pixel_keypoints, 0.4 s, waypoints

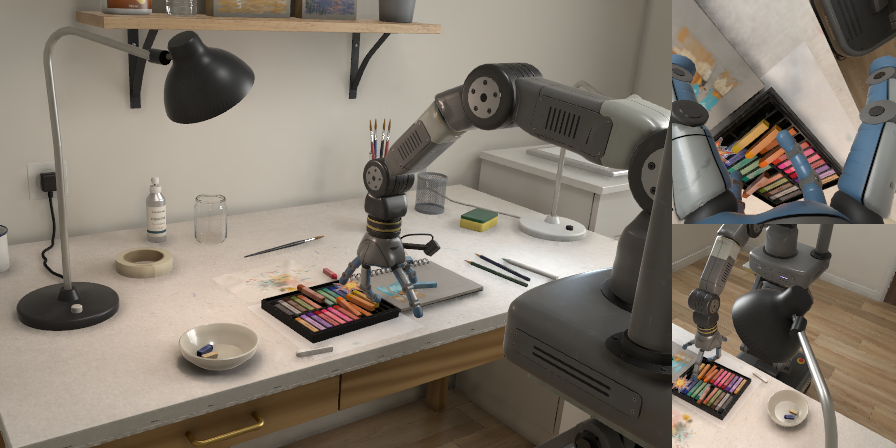R 73 134 1269, -7 94 33, -73 18 -66, 82, tips 0 -97 106, 96 0 108, 0 -2 116, -86 0 116. Camera 560, 5 -95 -31

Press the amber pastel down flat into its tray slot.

R545530504557612503520634506t500499499i502500498m500500500r500500500
